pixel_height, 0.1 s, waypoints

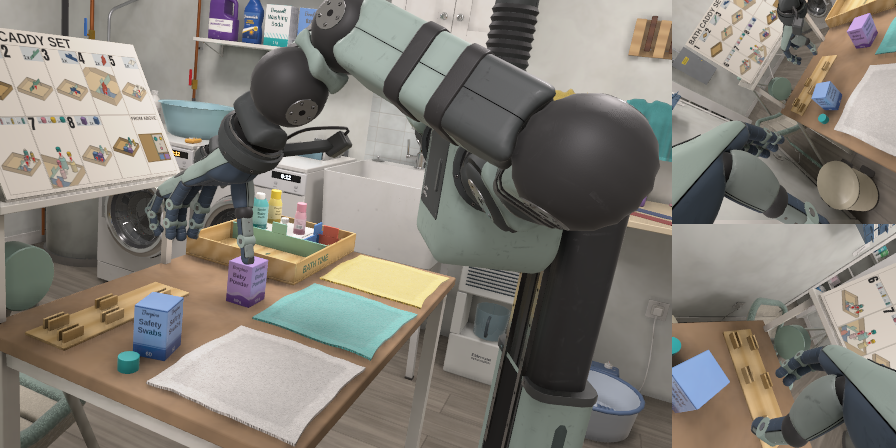R -230 286 931, 1 99 11, -100 0 5, 47, tips 12 10 104, 20 69 105, 6 69 105, -8 34 55. L -106 195 610, 0 100 0, 77 0 -63, 81, tips 13 10 103, 18 -89 104, 3 -89 105, -11 -90 102. Base. Camera 480, 3 25 97, 99 -12 0

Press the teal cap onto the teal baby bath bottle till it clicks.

R152247182500498500500t500500500i500500500m500500500r500500500 L216241285 B500500500
